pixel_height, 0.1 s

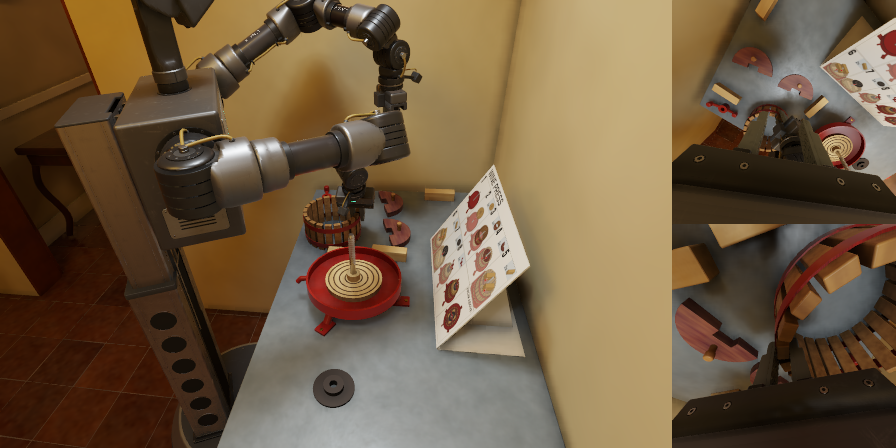R 24 710 1065, 7 94 33, -98 0 21, 16. L 129 447 1106, 1 100 0, 27 0 -96, 44. Base. Camera 783, -4 57 82, 100 7 0

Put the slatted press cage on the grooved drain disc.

R358213082500500500484 L390129335 B500500500
